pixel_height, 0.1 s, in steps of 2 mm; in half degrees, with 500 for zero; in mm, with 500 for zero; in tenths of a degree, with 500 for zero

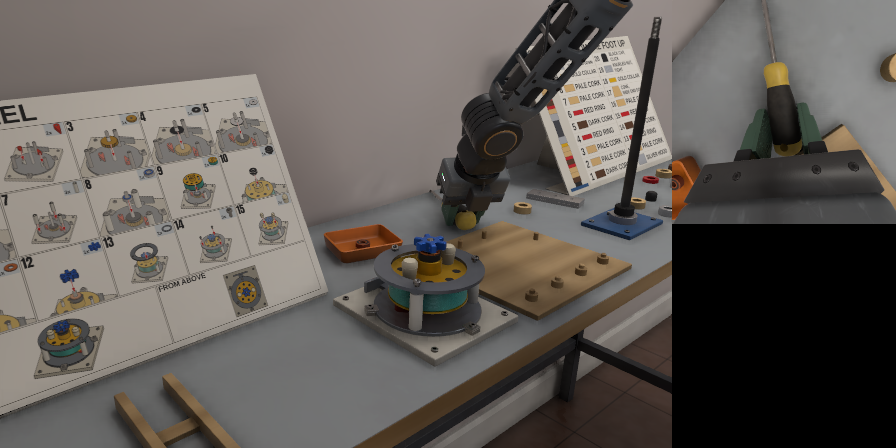R 204 346 936, -8 87 49, 99 0 15, 33. Base. Camera 1119, 0 36 93, 100 1 0

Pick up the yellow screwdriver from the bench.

R460207390499500500497 B500500500
